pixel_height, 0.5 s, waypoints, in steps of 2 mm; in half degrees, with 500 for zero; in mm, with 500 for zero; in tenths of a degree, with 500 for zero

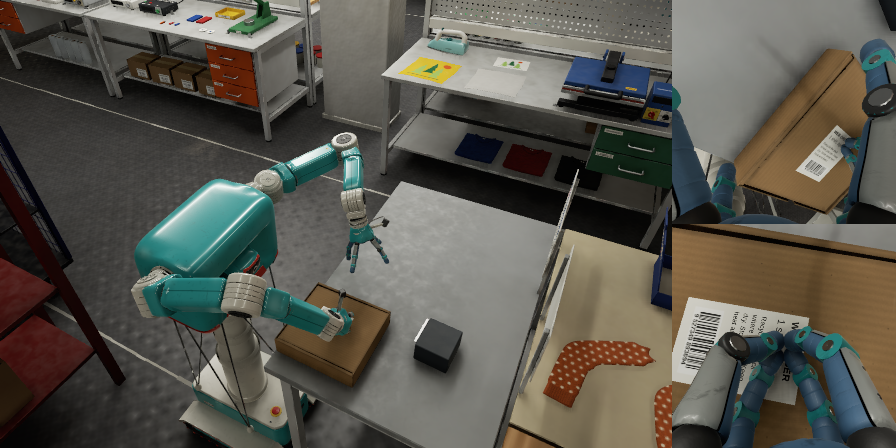R -8 1242 949, 21 74 64, 51 47 -72, 4, tips 0 -9 123, 9 0 124, 0 9 124, -9 0 123. L 73 1155 1133, 20 93 -31, 83 -33 -44, 126, tips 0 73 123, 96 0 108, 0 -73 123, -95 0 110. Base. Camera 2131, -2 66 75, 100 3 0

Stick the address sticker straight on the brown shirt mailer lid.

R308294454500520500499t500500500i500500500m500500500r501500500 L366258488t500500500i500500500m500500500r498500498 B500500500
